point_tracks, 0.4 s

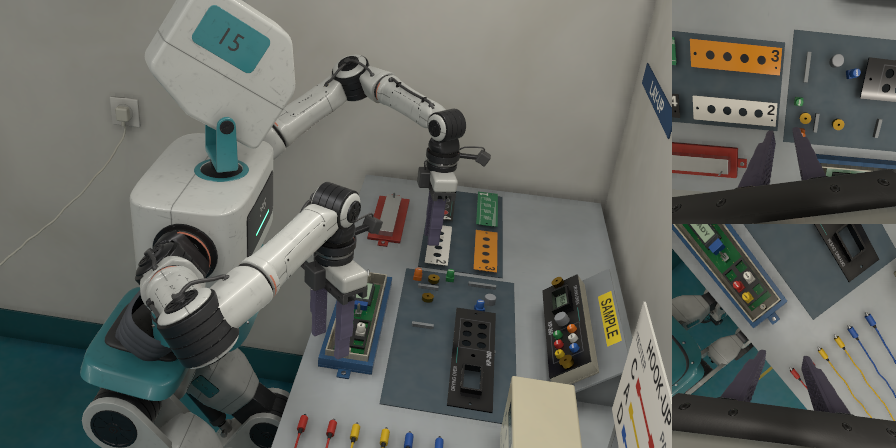R -10 194 1329, -4 86 50, 55 44 -71, 60. L 210 24 1716, -5 87 50, 6 50 -86, 30. Base. Camera 955, 5 -87 -50
0: (331.6, 279.2, 1.268)
1: (316.6, 325.2, 1.357)
2: (342.3, 350.9, 1.300)
10: (437.7, 185.2, 1.657)
11: (433.1, 240.0, 1.695)
12: (429.3, 228.3, 1.738)
base: (0.000, 0.000, 0.000)

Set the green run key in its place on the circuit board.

0: (322.9, 302.1, 1.195)
1: (307.1, 349.7, 1.283)
2: (333.9, 377.8, 1.226)
10: (460.9, 210.0, 1.646)
11: (453.2, 264.3, 1.684)
12: (454.4, 252.3, 1.727)
